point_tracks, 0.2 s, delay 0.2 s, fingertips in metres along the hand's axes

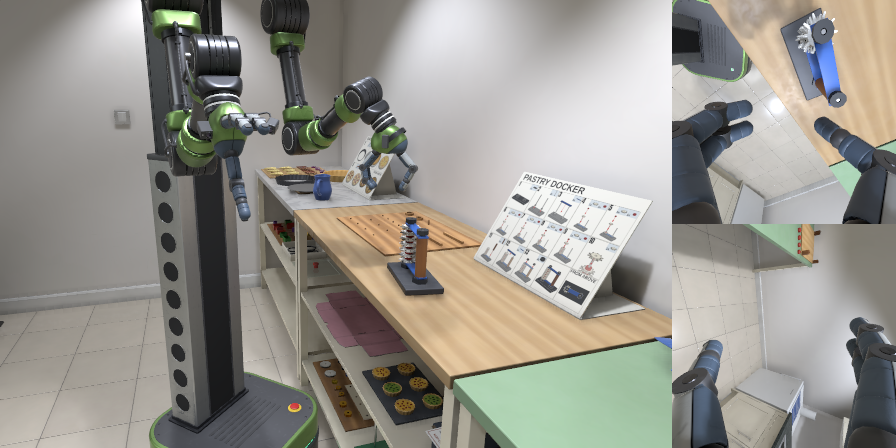R -126 -75 679, 40 65 -65, 21 -75 -62, 126, tips 0 -75 146, 12 74 147, -12 74 147. L 129 -93 1192, -1 97 26, 93 11 -35, 60, tips 0 39 137, 12 -38 139, -12 -38 139. Base. Camera 482, 1 -96 -26
0: (226.5, 127.4, 0.756)
1: (242.8, 209.7, 0.724)
2: (252.9, 126.0, 0.633)
3 thumb: (0.000, -0.075, 0.146)
4 index: (0.012, 0.074, 0.147)
5 middle: (-0.012, 0.074, 0.147)
10: (388.2, 138.1, 1.160)
11: (401.8, 187.4, 1.178)
12: (371.1, 185.0, 1.206)
13 thumb: (0.000, 0.039, 0.137)
14 index: (0.012, -0.038, 0.139)
15 middle: (-0.012, -0.038, 0.139)
base: (0.000, 0.000, 0.000)

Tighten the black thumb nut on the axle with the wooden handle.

0: (226.7, 127.5, 0.756)
1: (243.0, 209.8, 0.724)
2: (253.1, 126.1, 0.633)
10: (387.9, 137.9, 1.161)
11: (401.1, 187.2, 1.179)
12: (370.7, 184.6, 1.206)
15 middle: (-0.012, -0.037, 0.138)
